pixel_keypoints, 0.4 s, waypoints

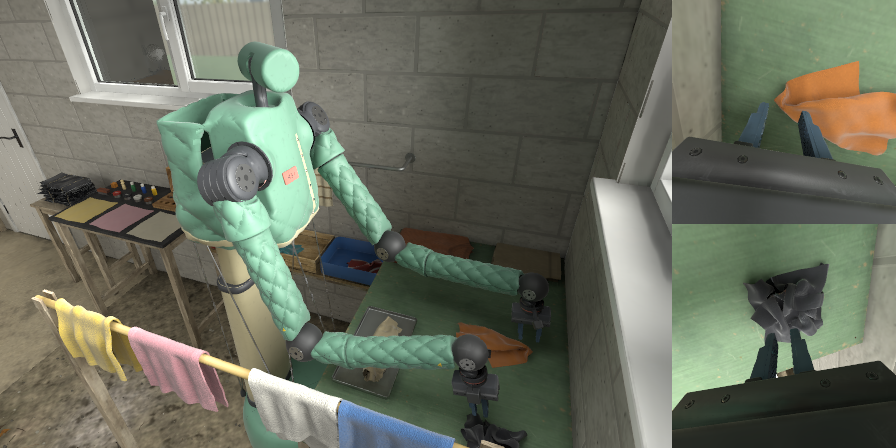R 389 504 1110, 26 88 40, 88 -5 -48, 18. L 638 371 1358, 17 86 48, -91 -5 42, 40. Base. Camera 1974, -6 -85 -53

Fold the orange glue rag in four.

R636728500 L646580537642620532660622530 B500500500
